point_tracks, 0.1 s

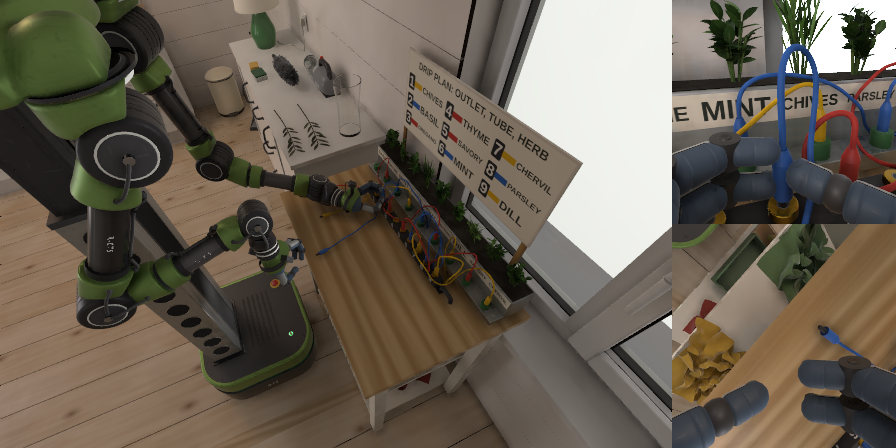R -107 113 919, 40 25 88, 17 -97 20, 18, tips 0 -18 129, 12 17 130, -12 17 130. L 167 -95 1086, 99 -13 4, 12 82 -55, 3, tips 0 10 126, 12 -11 130, -12 -11 130. Base. Camera 1608, -9 -64 -77
0: (273.3, 256.1, 0.813)
1: (296.1, 269.3, 0.915)
2: (298.7, 256.3, 0.922)
3: (0.000, -0.018, 0.129)
4: (0.012, 0.017, 0.130)
5: (-0.012, 0.017, 0.130)
10: (349.4, 199.3, 1.082)
11: (385.4, 197.6, 1.079)
12: (384.0, 192.2, 1.092)
13: (0.000, 0.010, 0.126)
14: (0.012, -0.011, 0.130)
15: (-0.012, -0.011, 0.130)
base: (0.000, 0.000, 0.000)

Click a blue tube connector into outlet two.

0: (273.5, 256.0, 0.813)
1: (296.4, 269.2, 0.915)
2: (298.9, 256.3, 0.923)
3: (0.000, -0.017, 0.129)
4: (0.012, 0.016, 0.130)
10: (349.5, 199.8, 1.083)
11: (385.4, 197.7, 1.082)
12: (384.1, 193.1, 1.093)
13: (0.000, -0.003, 0.117)
14: (0.012, 0.001, 0.122)
15: (-0.012, 0.002, 0.122)
